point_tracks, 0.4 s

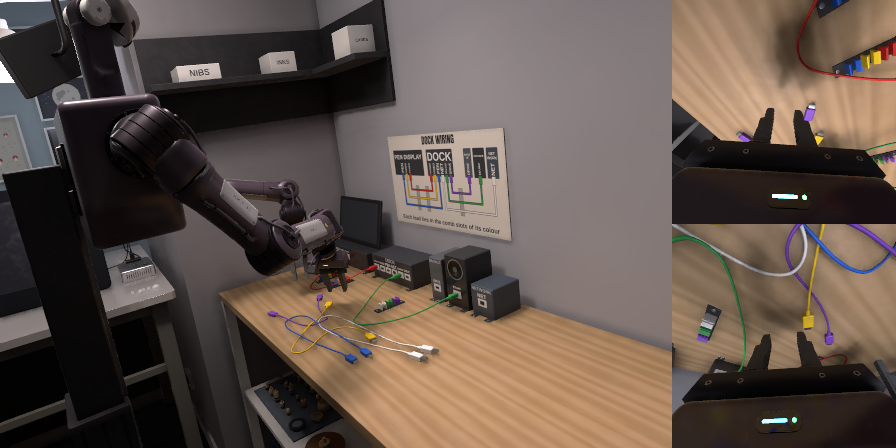R 3 188 1370, 26 80 54, -94 7 34, 37. L -115 172 1515, 14 99 9, 99 -13 -7, 28. Base. Camera 554, -15 -96 -22
0: (325.3, 255.2, 1.305)
1: (345.1, 285.7, 1.360)
2: (327.2, 286.2, 1.379)
10: (294.8, 239.5, 1.505)
11: (307.2, 274.3, 1.514)
12: (293.0, 276.1, 1.517)
base: (0.000, 0.000, 0.000)

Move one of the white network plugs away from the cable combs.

0: (323.2, 254.6, 1.310)
1: (343.2, 285.1, 1.364)
2: (325.5, 285.7, 1.384)
10: (293.0, 239.8, 1.510)
11: (305.5, 274.5, 1.519)
12: (291.4, 276.3, 1.522)
base: (-0.010, 0.021, 0.041)
